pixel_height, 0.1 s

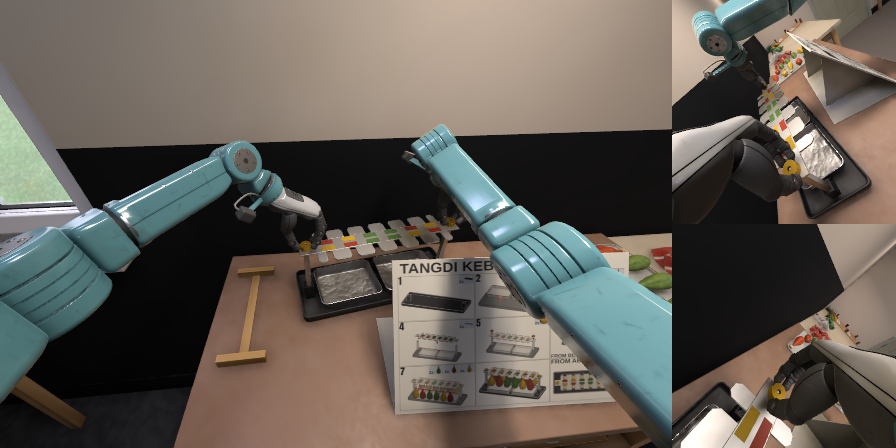R 284 383 541, 0 100 0, 96 0 30, 21, tips 15 28 124, 24 65 125, 6 65 125. L -67 382 449, 0 100 0, -94 0 -35, 21, tips 16 -28 124, 25 -63 125, 6 -64 125. Base. Head -6 36. Camera 563, 0 59 81, 100 0 0

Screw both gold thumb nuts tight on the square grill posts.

R450218179500466500504t501497500i500502500m500501500 L304242180500467500505t499503500i500498500m500497500 B500500500
